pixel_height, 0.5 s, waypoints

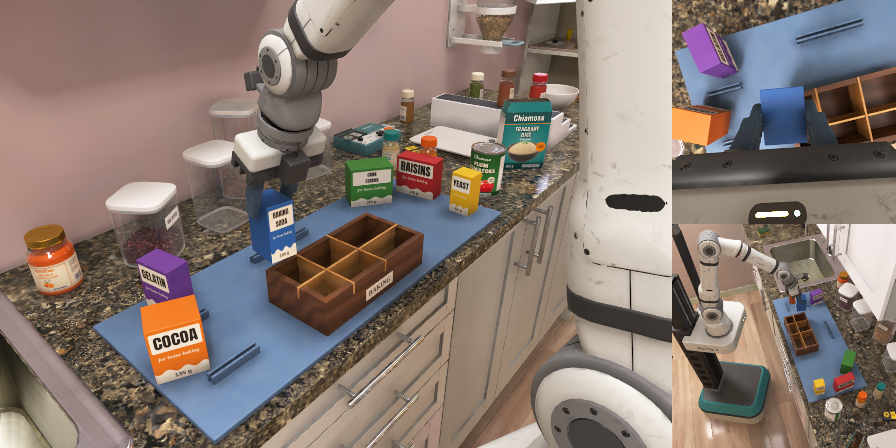R -101 310 629, -26 92 30, 78 1 62, 43. Camera 503, -1 48 88, 100 2 0

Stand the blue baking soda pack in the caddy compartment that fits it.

R294216164503481501496
